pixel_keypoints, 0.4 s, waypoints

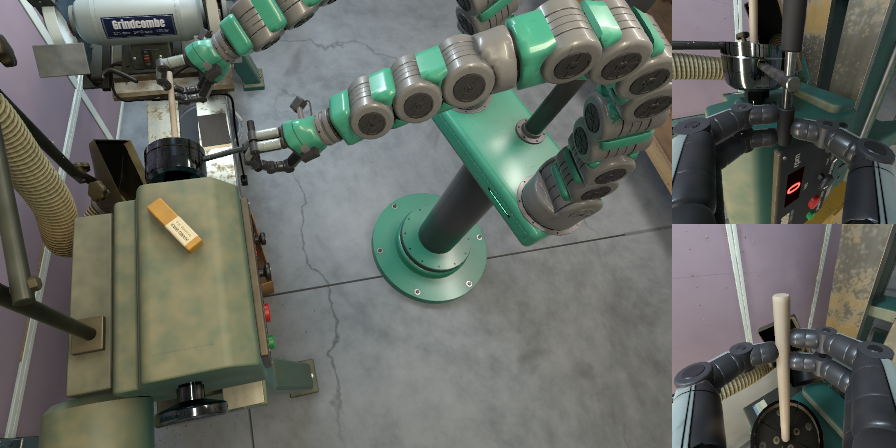R -347 -274 876, -83 44 33, 47 24 85, 7, tips 0 -13 129, 12 11 131, -12 10 130. L -153 -111 779, -87 34 36, 46 25 85, 8, tips 0 14 129, 12 -11 130, -12 -11 130. Camera 897, 10 -42 -90

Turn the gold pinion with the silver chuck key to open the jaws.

R375251499330298503337304497t500510494i500492496m500491495 L470369500419412496412406504t500489494i500511494m500512493
